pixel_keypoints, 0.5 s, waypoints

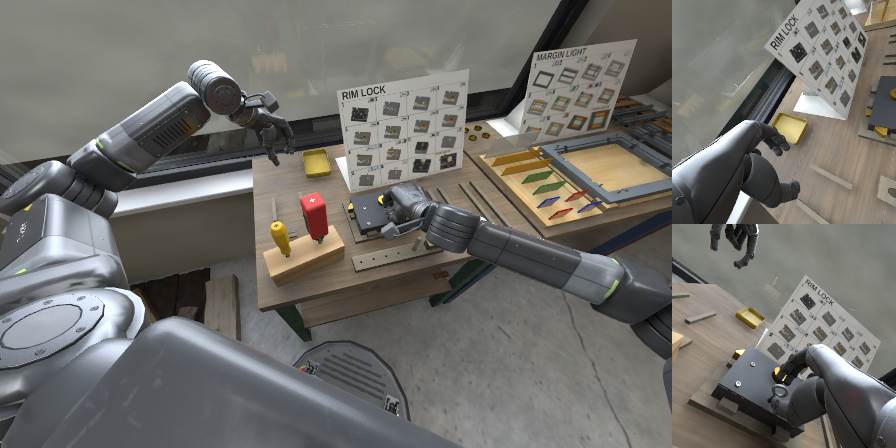R 147 -36 604, -9 27 96, -21 -95 25, 24, tips 15 27 124, 23 66 125, 6 66 125, -10 41 66, -21 40 59. L -145 -187 613, 11 67 73, -40 70 -59, 46, tips 15 -17 124, 23 -77 125, 6 -77 126, -10 -40 66, -22 -39 59. Base. Head 21 51. Camera 559, -2 -58 -81

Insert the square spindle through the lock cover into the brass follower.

R573425444559474448554455451t500500500i500500500m500500500r500500500l500499501 L432327499438407496453386503t500501500i500500500m500500500r500500500l501500499 B500500499
